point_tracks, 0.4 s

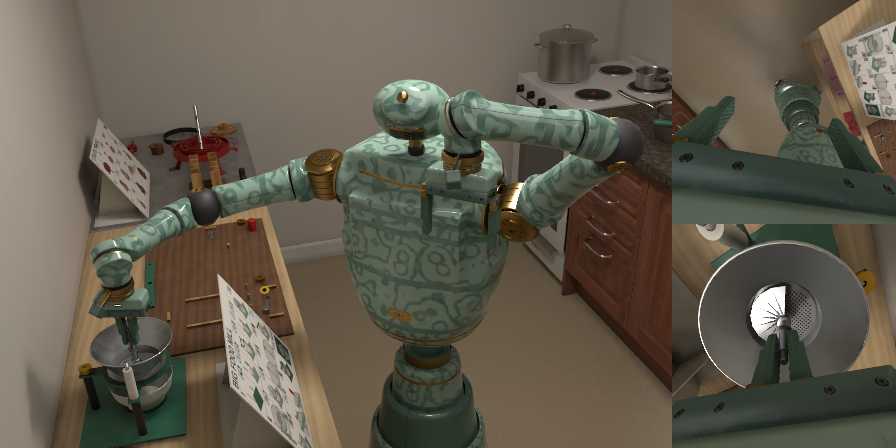R -467 260 1654, 6 88 47, -100 2 9, 11. L 215 17 1269, 3 91 42, -85 -20 49, 110. Base. Camera 1168, -6 -88 -47
0: (119.0, 293.1, 1.598)
1: (136.3, 337.0, 1.653)
2: (123.1, 337.1, 1.655)
10: (461.0, 168.1, 1.219)
11: (424.0, 225.1, 1.301)
12: (493.4, 240.5, 1.237)
base: (0.000, 0.000, 0.000)

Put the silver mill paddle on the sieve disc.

0: (118.8, 293.1, 1.598)
1: (141.3, 337.0, 1.652)
2: (117.8, 337.2, 1.657)
10: (460.9, 168.2, 1.219)
11: (423.9, 225.2, 1.301)
12: (493.3, 240.6, 1.237)
